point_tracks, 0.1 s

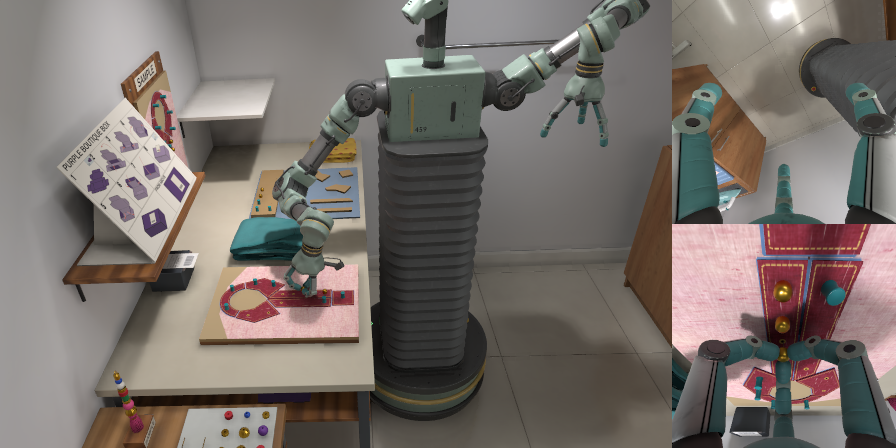R -100 198 1592, -20 81 54, -51 39 -77, 11, tips 0 -14 131, 11 6 131, -11 6 132. L 627 -243 1392, 5 83 55, -100 5 2, 142, tips 0 82 147, 71 -41 147, -71 -41 147. Base. Camera 1073, -5 -84 -55
0: (308.5, 258.1, 1.527)
1: (304.2, 287.0, 1.604)
2: (298.5, 292.0, 1.580)
3: (0.000, -0.014, 0.131)
4: (0.011, 0.006, 0.131)
5: (-0.011, 0.006, 0.132)
10: (584.6, 85.0, 1.326)
11: (543.9, 131.5, 1.394)
12: (606.5, 128.3, 1.390)
13: (0.000, 0.082, 0.147)
14: (0.071, -0.041, 0.147)
15: (-0.071, -0.041, 0.147)
base: (0.000, 0.000, 0.000)

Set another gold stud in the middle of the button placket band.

0: (308.7, 259.6, 1.530)
1: (303.4, 289.2, 1.603)
2: (299.7, 292.4, 1.588)
3: (0.000, -0.012, 0.129)
4: (0.008, 0.004, 0.129)
5: (-0.009, 0.004, 0.131)
10: (584.7, 85.0, 1.326)
11: (544.0, 131.6, 1.394)
12: (606.6, 128.3, 1.390)
